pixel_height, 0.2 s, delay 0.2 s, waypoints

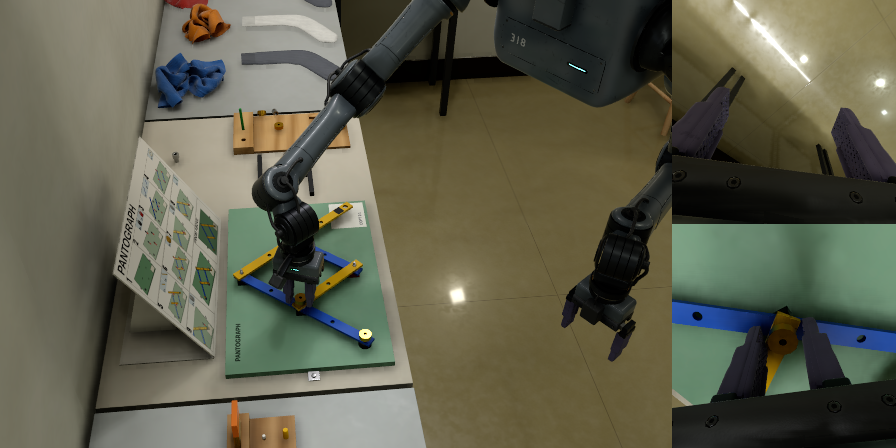R -81 1160 1043, 0 100 0, -97 0 24, 34. L 474 1092 882, 0 100 0, 65 0 -76, 94. Base. Camera 1220, 0 67 74, 100 0 0

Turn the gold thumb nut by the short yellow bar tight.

R299296060500500500466 L590335128 B500500500
